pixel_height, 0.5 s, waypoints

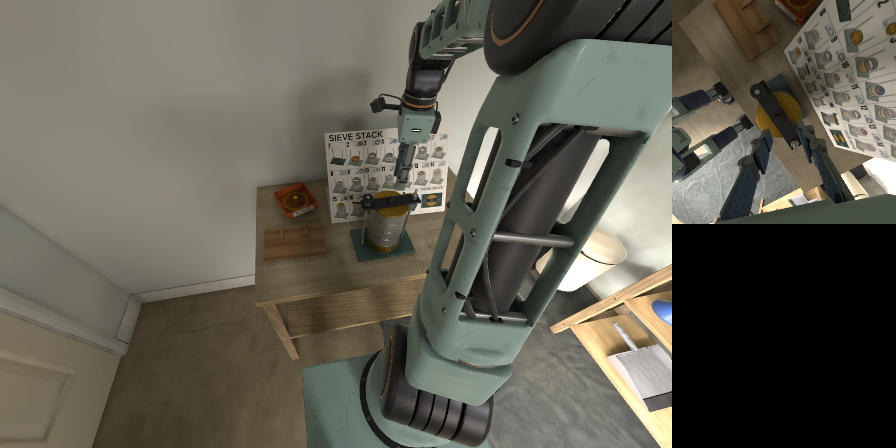R 164 416 510, 0 100 0, 12 0 99, 43. Base. Head -10 50. Camera 692, 0 77 64, 100 0 0

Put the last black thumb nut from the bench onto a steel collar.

R438174251499405500500 B500500500
